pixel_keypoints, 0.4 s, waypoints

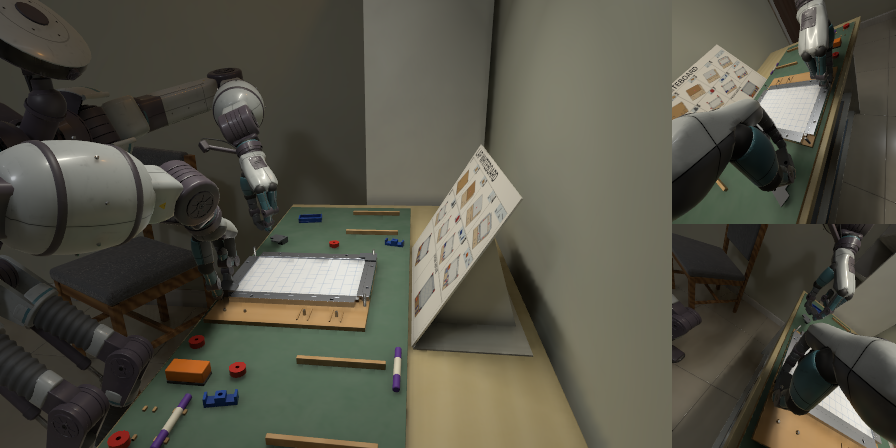R -226 117 902, 8 93 35, 14 -36 92, 19, tips 22 31 153, 23 86 154, 9 55 79. L -181 -6 1117, 5 93 36, -60 -26 76, 19, tips 22 -30 153, 22 -85 155, 9 -55 79. Base. Camera 1242, -4 -94 -34

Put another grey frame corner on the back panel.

R376503501385592508389583493t501510498i502491498m500500500 L413435458419505455417510461t501490498i501511498m500501500
